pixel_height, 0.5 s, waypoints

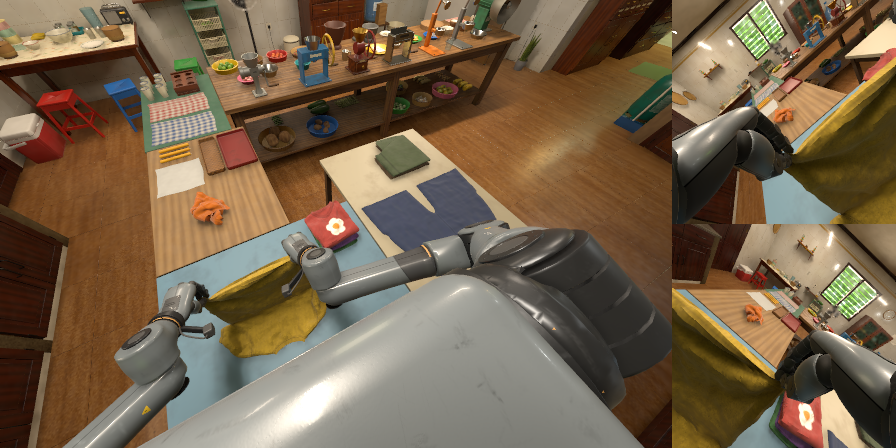R -126 630 297, -11 98 16, -56 -20 80, 0, tips 15 51 118, 24 53 123, 6 59 124, -13 52 121. L -368 633 167, -6 98 19, 34 19 -92, 0, tips 16 -43 122, 24 -56 125, 6 -57 125, -13 -50 121. Base. Camera 913, 0 83 55, 100 0 0

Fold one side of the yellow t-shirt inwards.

R290249233494502496500t506516491i499486493m500491495r500501500 L207287230494498498500t505473486i498520491m500510496r500499500 B500500500
